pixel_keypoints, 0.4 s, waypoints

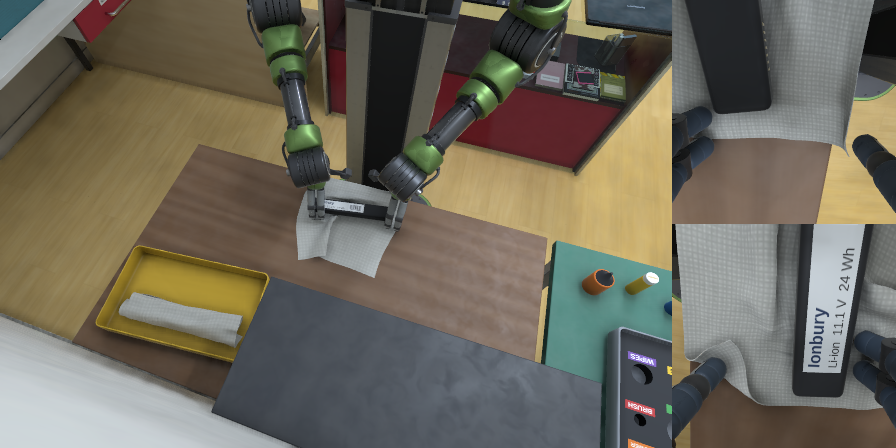R -45 -73 1051, 3 47 88, -5 88 -47, 90, tips 0 -50 145, 12 57 146, -12 57 146. L 163 -44 1030, 2 48 88, 35 -83 44, 99, tips 0 59 145, 12 -58 147, -12 -58 146. Base. Camera 902, -2 -48 -88

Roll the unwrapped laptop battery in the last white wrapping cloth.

R478415504482426505480483503t500493500i500499501m500504500 L568434500568448499555500502t500500500i500501500m500500501 B500500500
